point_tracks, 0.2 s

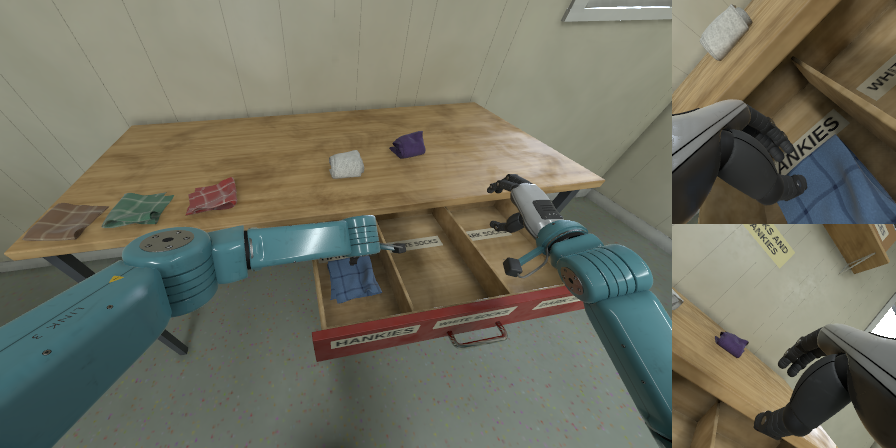R 347 -37 526, 0 -1 100, 0 -100 -1, 59, tips 15 10 124, 21 84 125, 4 84 125. L 39 81 645, 0 69 72, 17 71 -68, 29, tips 15 -25 124, 21 -69 125, 4 -69 125. Base. Head 0 45. Camera 1227, 0 -71 -71
0: (541.5, 201.2, 0.406)
1: (494.4, 224.1, 0.526)
2: (494.4, 187.6, 0.526)
3: (0.015, 0.010, 0.124)
4: (0.021, 0.084, 0.125)
5: (0.004, 0.084, 0.125)
10: (351.8, 222.2, 0.559)
11: (351.4, 260.9, 0.628)
12: (347.5, 246.2, 0.662)
13: (0.015, -0.025, 0.124)
14: (0.021, -0.069, 0.125)
15: (0.004, -0.069, 0.125)
base: (0.000, 0.000, 0.000)
head: (-0.002, 0.784)

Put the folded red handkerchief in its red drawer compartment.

0: (541.5, 201.3, 0.406)
1: (494.4, 224.3, 0.526)
2: (494.4, 187.7, 0.526)
3: (0.015, 0.009, 0.124)
4: (0.021, 0.085, 0.125)
5: (0.004, 0.085, 0.125)
10: (353.9, 222.6, 0.532)
11: (352.7, 260.8, 0.607)
12: (348.6, 245.0, 0.639)
